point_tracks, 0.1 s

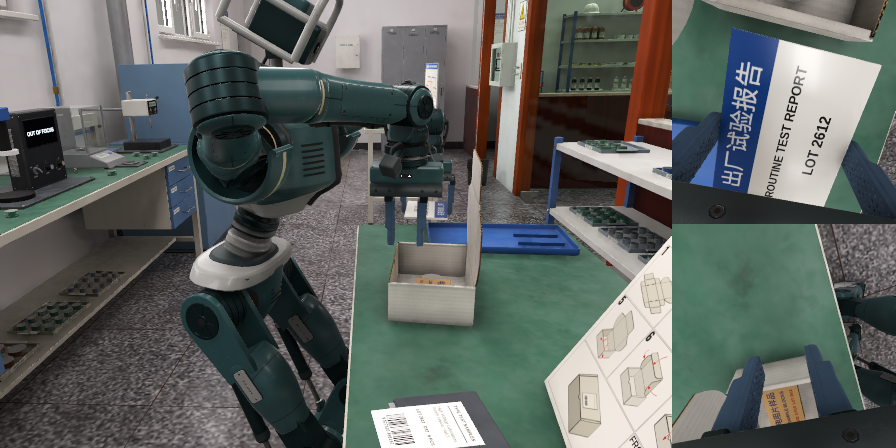R 113 21 829, 2 95 30, -98 -3 18, 36. L 223 -40 1255, 2 95 30, -98 -4 19, 99. Base. Camera 478, -2 -96 -30
0: (405.9, 163.2, 0.793)
1: (421.8, 236.8, 0.824)
2: (387.5, 235.4, 0.834)
10: (427.3, 158.5, 1.219)
11: (401.2, 206.0, 1.266)
12: (450.4, 207.6, 1.244)
base: (0.000, 0.000, 0.000)

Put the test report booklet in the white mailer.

0: (406.1, 163.5, 0.793)
1: (422.0, 237.1, 0.824)
2: (387.7, 235.8, 0.834)
10: (428.6, 162.4, 1.168)
11: (402.3, 211.8, 1.214)
12: (451.5, 213.7, 1.192)
